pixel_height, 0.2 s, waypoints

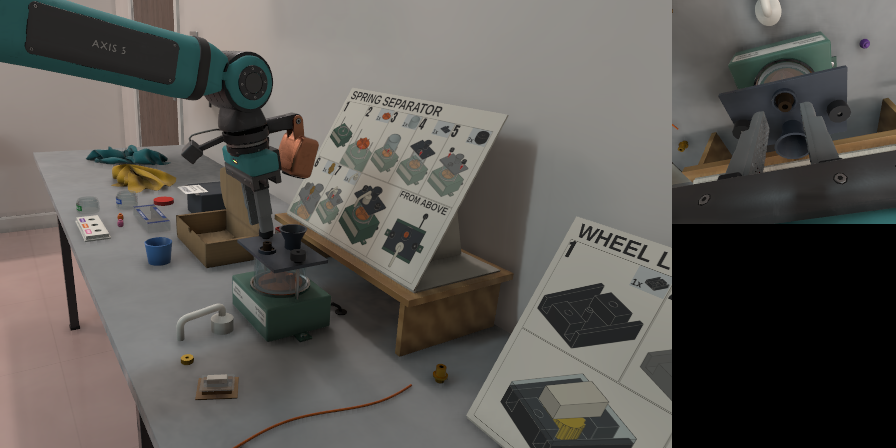R -108 280 829, 15 98 9, -53 0 85, 32. Camera 463, 2 32 95, 100 -5 0

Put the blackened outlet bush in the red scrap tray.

R263222178498500503500
